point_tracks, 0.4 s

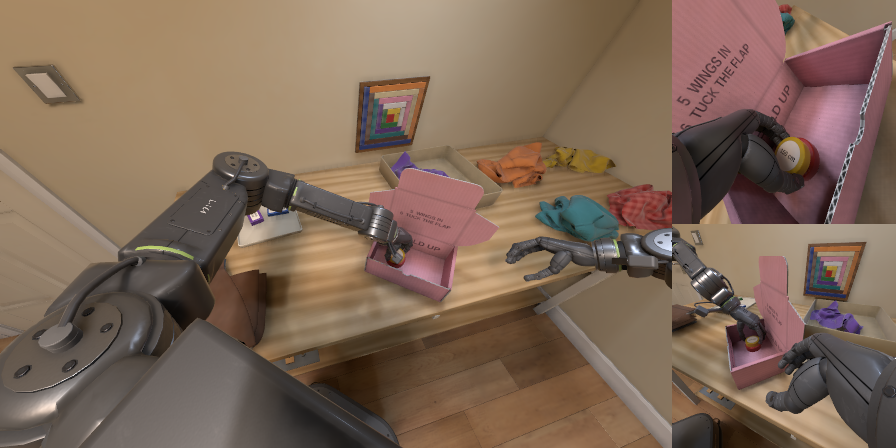R 409 98 497, -60 67 43, -33 -70 63, 34, tips 13 16 104, 18 63 105, 3 63 105, -11 63 102, -23 65 92. L 178 87 662, 0 67 74, -84 40 -36, 47, tips 11 -9 105, 20 -69 105, 6 -69 106, -8 -36 47, -18 -35 42. Base. Head 27 48. Camera 1388, 0 -67 -74
0: (577.3, 231.6, 0.445)
1: (530.0, 277.4, 0.480)
2: (509.4, 257.3, 0.514)
3: (0.013, 0.016, 0.104)
4: (0.018, 0.063, 0.105)
5: (0.003, 0.063, 0.105)
6: (-0.011, 0.063, 0.102)
7: (-0.023, 0.065, 0.092)
10: (404.6, 225.7, 0.572)
11: (386.7, 257.7, 0.650)
12: (403.6, 247.5, 0.674)
13: (0.011, -0.009, 0.105)
14: (0.020, -0.069, 0.105)
15: (0.006, -0.069, 0.106)
16: (-0.008, -0.036, 0.047)
17: (-0.018, -0.035, 0.042)
base: (0.000, 0.000, 0.000)
head: (0.469, 0.837)

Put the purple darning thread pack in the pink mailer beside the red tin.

0: (577.3, 231.6, 0.445)
1: (530.1, 277.4, 0.480)
2: (509.5, 257.3, 0.514)
5: (0.003, 0.062, 0.105)
6: (-0.011, 0.062, 0.102)
7: (-0.024, 0.065, 0.092)
10: (404.6, 225.7, 0.572)
11: (383.5, 259.6, 0.645)
12: (406.6, 245.7, 0.678)
13: (0.012, 0.004, 0.105)
14: (0.020, -0.082, 0.105)
15: (0.006, -0.083, 0.105)
16: (-0.008, -0.034, 0.052)
17: (-0.018, -0.034, 0.046)
